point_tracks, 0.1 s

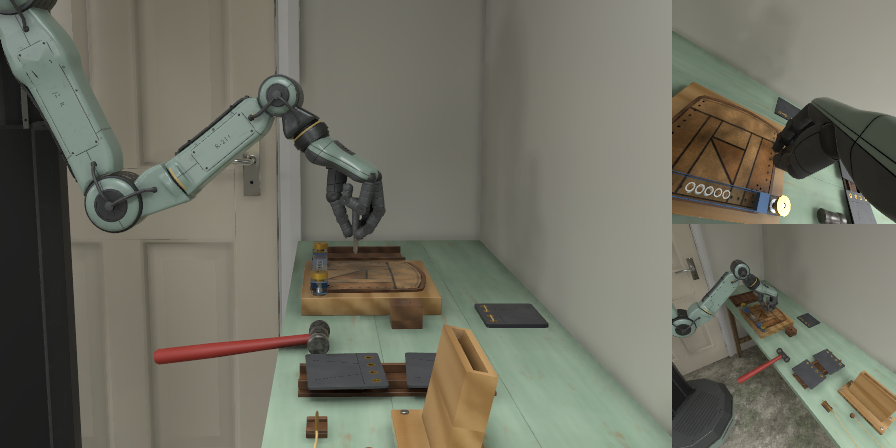R 33 7 1483, 1 99 16, 98 2 -20, 1, tips 20 44 148, 30 63 149, 8 67 150, -13 51 67. Base. Camera 1210, 0 -99 -16
0: (353.5, 158.7, 1.464)
1: (348.1, 227.1, 1.485)
2: (360.0, 227.3, 1.480)
3: (0.020, 0.044, 0.148)
4: (0.030, 0.063, 0.149)
5: (0.008, 0.067, 0.150)
6: (-0.013, 0.051, 0.067)
base: (0.000, 0.000, 0.000)

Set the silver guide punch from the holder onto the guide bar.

0: (335.4, 157.3, 1.515)
1: (330.1, 223.3, 1.536)
2: (340.9, 223.7, 1.532)
3: (0.019, 0.052, 0.145)
4: (0.030, 0.060, 0.148)
5: (0.007, 0.060, 0.147)
6: (-0.013, 0.051, 0.068)
